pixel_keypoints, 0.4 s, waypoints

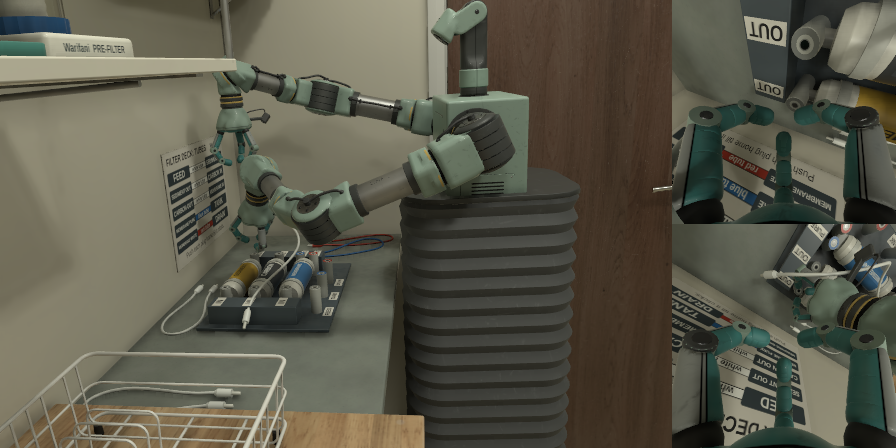R -262 -160 1514, 6 96 27, -5 27 -96, 32, tips 0 -25 133, 21 12 133, -21 12 133. L -223 52 1539, -14 77 63, 44 62 -65, 25, tips 0 20 133, 18 -10 133, -18 -11 132. Base. Camera 552, -6 -96 -27

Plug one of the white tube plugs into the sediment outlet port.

R397342499404407502400412497t500500500i500500500m500500500 L420475500420533502415521497t500495499i495503499m505503499 B500500500
